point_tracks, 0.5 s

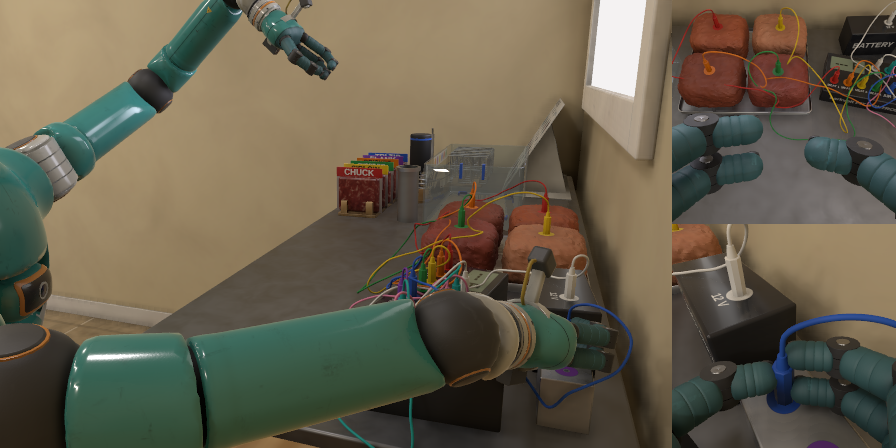R 253 117 600, 69 13 71, 69 17 -70, 4, tips 0 -12 128, 12 8 130, -12 10 131. L -18 -273 1011, 70 71 -10, -38 25 -89, 22, tips 0 20 130, 12 -20 131, -12 -19 130. Base. Camera 346, -1 -97 -26
0: (518.6, 333.5, 0.515)
1: (558.8, 328.3, 0.608)
2: (580.9, 335.2, 0.591)
3: (0.000, -0.012, 0.128)
4: (0.012, 0.008, 0.130)
5: (-0.012, 0.010, 0.131)
10: (279.7, 29.0, 1.024)
11: (320.6, 73.2, 0.992)
12: (329.8, 73.1, 1.030)
13: (0.000, 0.020, 0.130)
14: (0.012, -0.020, 0.131)
15: (-0.012, -0.019, 0.130)
base: (0.000, 0.000, 0.000)

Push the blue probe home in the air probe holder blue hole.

0: (518.8, 333.2, 0.515)
1: (552.6, 325.8, 0.613)
2: (587.8, 336.9, 0.586)
3: (0.000, -0.018, 0.129)
4: (0.012, 0.017, 0.130)
5: (-0.012, 0.018, 0.131)
10: (279.8, 29.2, 1.024)
11: (320.7, 73.5, 0.993)
12: (329.8, 73.3, 1.030)
14: (0.012, -0.020, 0.130)
